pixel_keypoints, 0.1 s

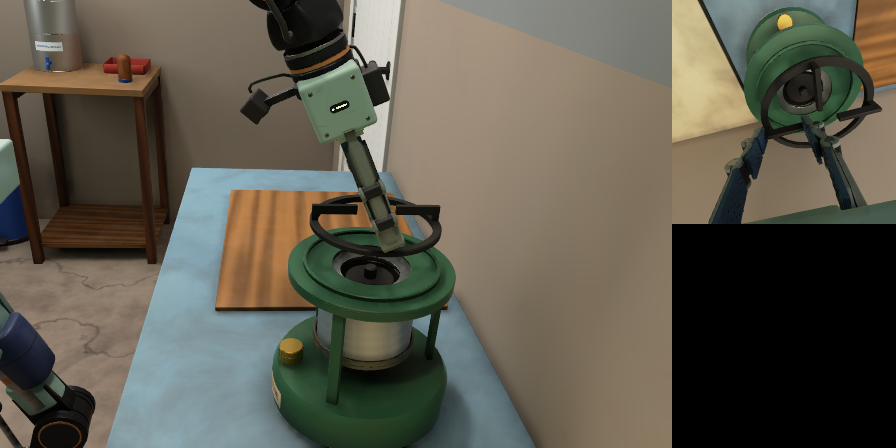R 52 -6 652, 36 82 46, -13 -44 89, 54. Base. Camera 568, 7 -90 -44

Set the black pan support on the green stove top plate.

R505382509548541516537501502 B500500500
